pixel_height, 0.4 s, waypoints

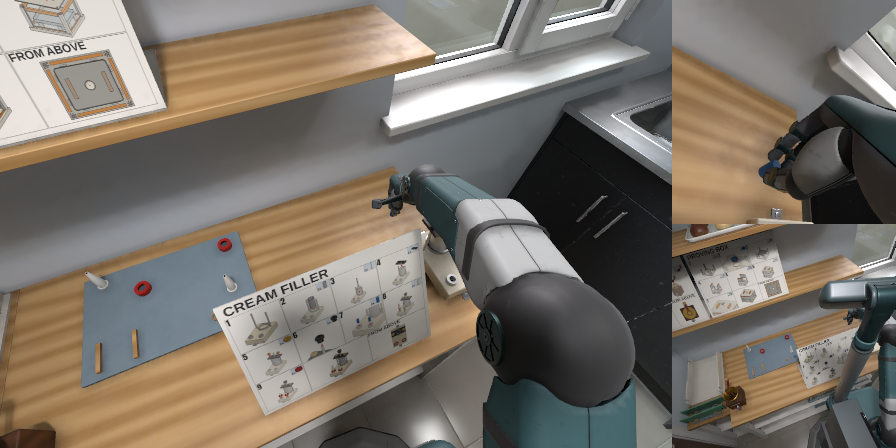R 148 626 499, 0 100 0, 0 0 100, 4, tips 15 34 124, 22 57 126, 4 50 125. Base. Head 72 54. Camera 787, 0 81 58, 100 0 0

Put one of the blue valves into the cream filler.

R393207162500499500496t501505499i499495498m500499500 B526500496 E500500
